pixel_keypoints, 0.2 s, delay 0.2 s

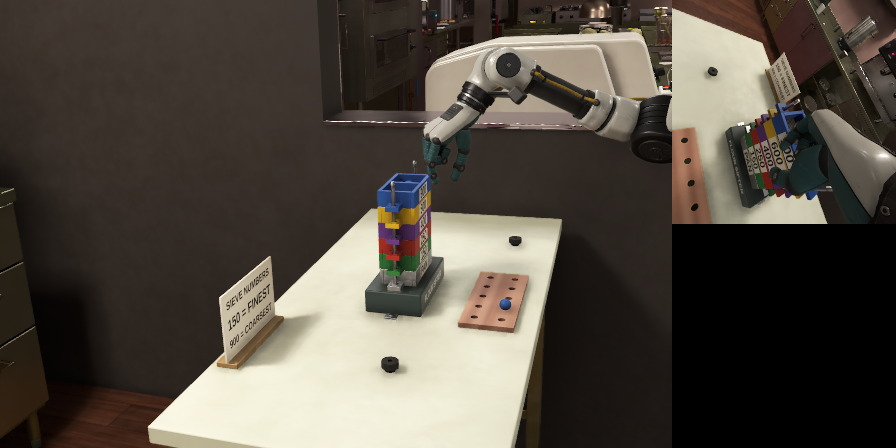R 209 -92 1448, 0 92 40, -92 16 -36, 14, tips 15 26 124, 16 68 125, 6 43 73, -10 41 64, -22 39 56. Base. Camera 1375, -5 -95 -31

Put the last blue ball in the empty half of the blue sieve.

R635403495643492490625497489t501500500i500500500m500501502r500500502l501500502 B500500500
